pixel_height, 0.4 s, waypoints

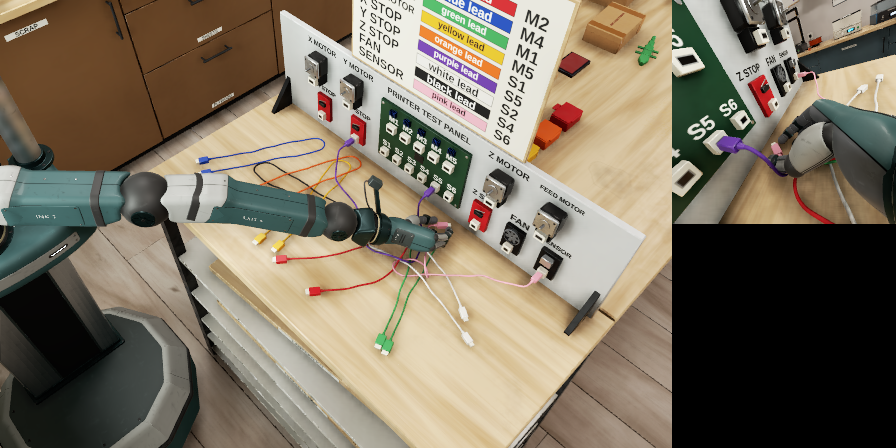R 211 998 780, 63 47 62, 70 0 -71, 13, tips 16 27 124, 15 66 125, 6 44 74. Base. Camera 1009, -1 78 62, 100 1 0

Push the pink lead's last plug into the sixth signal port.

R439224010500500500487t500509499i501491499m500500495 B500500500
